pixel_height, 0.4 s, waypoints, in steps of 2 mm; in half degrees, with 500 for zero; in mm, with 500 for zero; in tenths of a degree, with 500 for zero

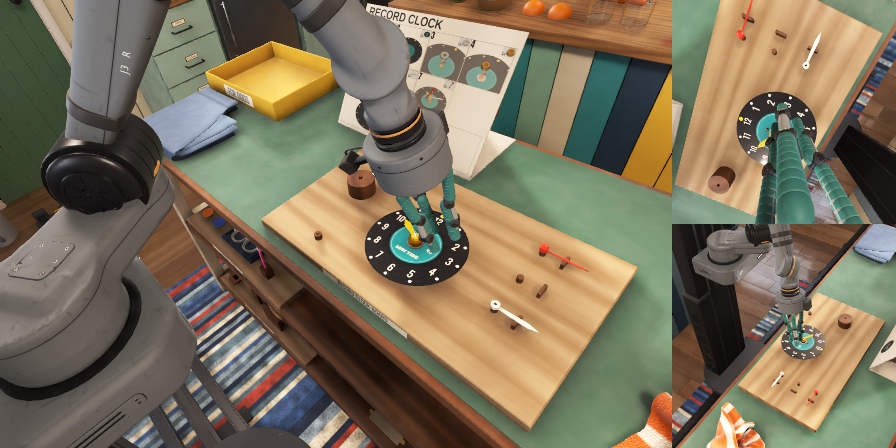R 97 463 422, 28 96 3, 33 -7 -94, 26. Base. Camera 1452, -10 70 71, 99 14 0

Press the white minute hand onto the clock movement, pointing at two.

R458247491468401496500 B500500500
